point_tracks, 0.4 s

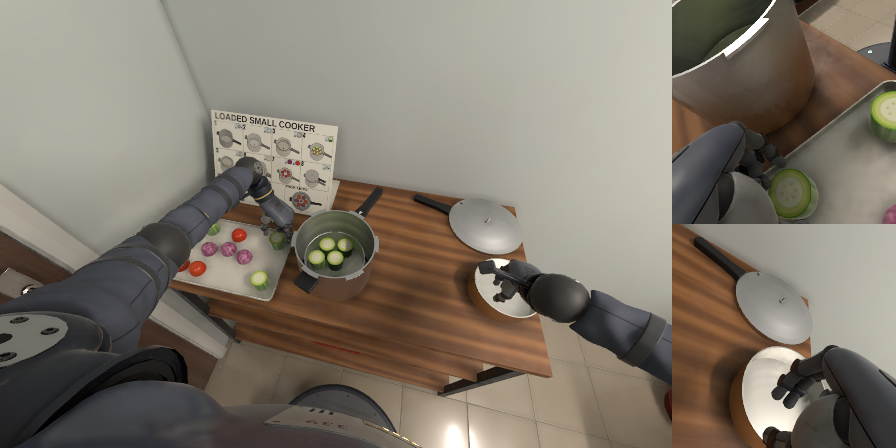R 386 156 630, 0 61 79, 51 -68 52, 26, tips 15 27 125, 24 68 125, 7 67 126, -10 40 66, -21 39 59. L -183 40 825, -22 67 71, -91 -40 9, 38, tips 15 -11 124, 15 -83 125, 6 -44 74, -10 -40 66, -21 -39 59. Base. Camera 727, 0 -61 -80
0: (528.3, 264.6, 0.535)
1: (497.0, 297.3, 0.618)
2: (500.6, 281.6, 0.642)
3: (0.015, 0.027, 0.125)
4: (0.024, 0.068, 0.125)
5: (0.007, 0.067, 0.126)
6: (-0.010, 0.040, 0.066)
7: (-0.021, 0.039, 0.059)
10: (278.4, 208.4, 0.740)
11: (267.4, 232.1, 0.828)
12: (284.0, 239.6, 0.823)
13: (0.015, -0.011, 0.124)
14: (0.015, -0.083, 0.125)
15: (0.006, -0.044, 0.074)
16: (-0.010, -0.040, 0.066)
17: (-0.021, -0.039, 0.059)
base: (0.000, 0.000, 0.000)

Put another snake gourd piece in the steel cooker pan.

0: (528.4, 264.7, 0.534)
1: (497.0, 297.4, 0.618)
2: (500.7, 281.6, 0.641)
4: (0.024, 0.067, 0.125)
6: (-0.010, 0.040, 0.065)
10: (278.7, 209.9, 0.746)
11: (268.3, 233.6, 0.833)
12: (283.7, 240.5, 0.829)
13: (0.015, -0.016, 0.124)
14: (0.015, -0.079, 0.125)
15: (0.006, -0.044, 0.075)
